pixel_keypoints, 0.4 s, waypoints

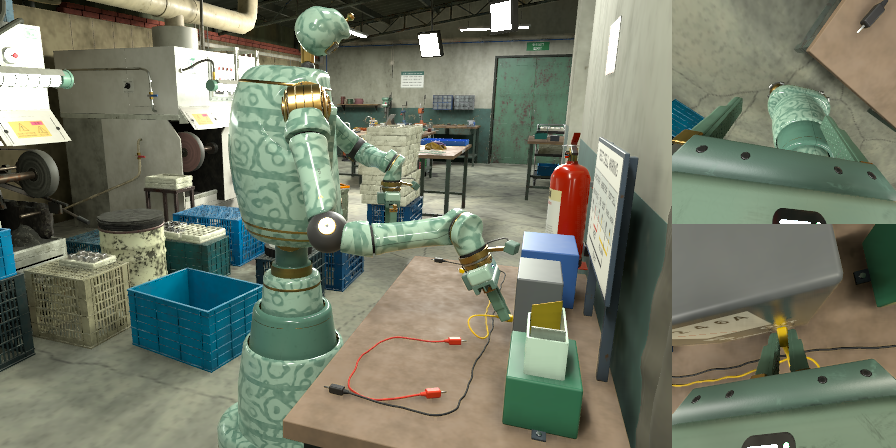R 367 195 1137, 46 89 3, -36 21 -91, 13. L 182 6 1742, 0 97 23, 3 23 -97, 110. Base. Camera 510, 0 -97 -23

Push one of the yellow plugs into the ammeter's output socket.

R646561497672630490672635501 L555448500556508500551495500 B500500500
